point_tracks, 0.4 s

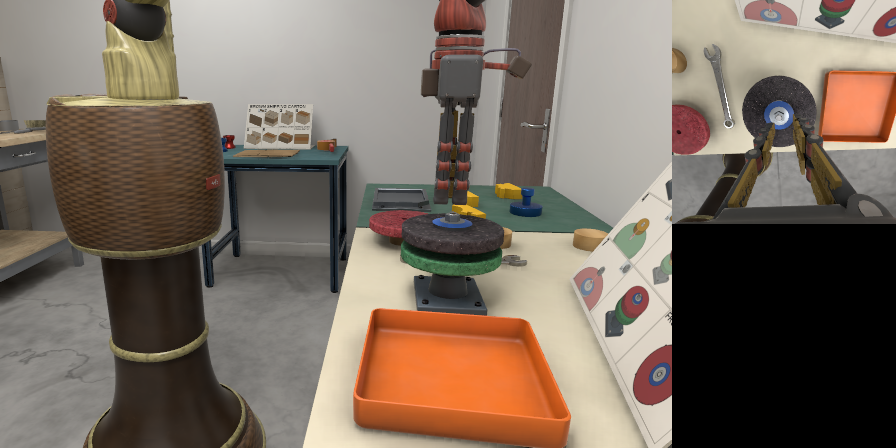R 164 -54 697, 0 96 28, -11 28 -95, 30. Camera 324, 0 -96 -28
0: (454.3, 100.6, 0.663)
1: (446.2, 182.6, 0.721)
2: (450.2, 189.7, 0.674)

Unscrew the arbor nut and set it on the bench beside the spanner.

0: (456.0, 120.4, 0.679)
1: (448.0, 199.1, 0.737)
2: (452.1, 207.2, 0.689)
